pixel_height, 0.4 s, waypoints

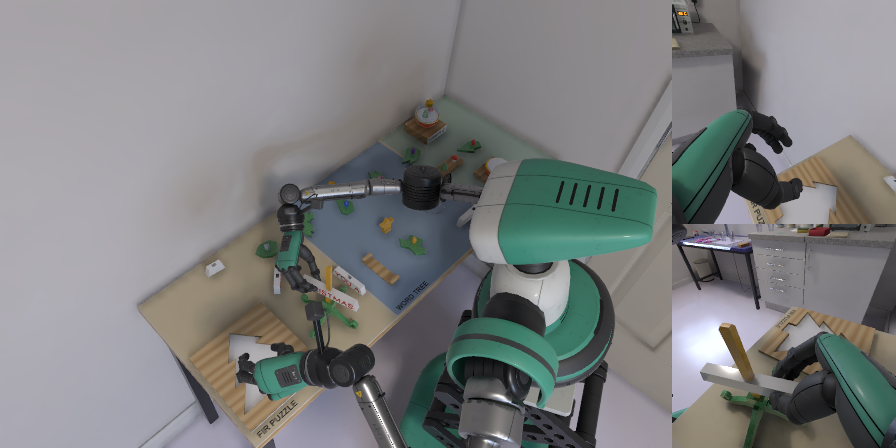R -53 1122 721, 53 78 -34, -52 -2 -85, 11, tips 15 32 124, 24 58 125, 7 58 126, -10 43 56, -22 41 51. L -136 952 453, -35 70 62, 87 0 50, 40, tips 15 -19 124, 24 -74 125, 7 -74 125, -10 -40 66, -21 -39 60. Base. Camera 1235, 0 78 63, 100 0 0

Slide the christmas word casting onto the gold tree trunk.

R312288086500500500489t501515496i499492497m499494498r500500500l500500500 L261354283500500500499t500500500i500500500m500500500r500500500l500500500 B500500500
